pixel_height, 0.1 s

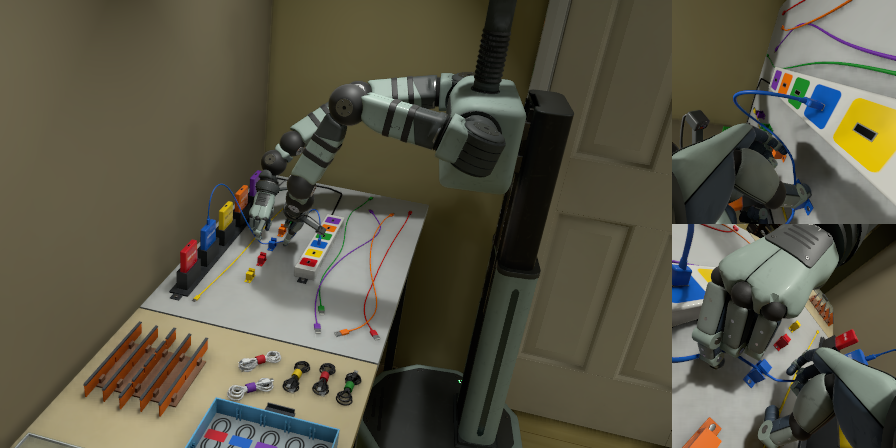R -109 920 1656, 1 100 -1, -25 0 -97, 30, tips 13 11 91, 13 69 91, 5 37 63, -8 34 56. L -38 910 1641, -32 94 9, -25 0 -97, 30, tips 12 -10 104, 12 -68 105, 5 -36 62, -8 -34 56. Base. Camera 945, 4 46 89, 100 -10 0

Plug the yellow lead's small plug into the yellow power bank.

R263223060500500500499t500500500i499501500m500499500r500500499 L290226068500500500499t500500500i500500500m500500499r500500500 B500500500
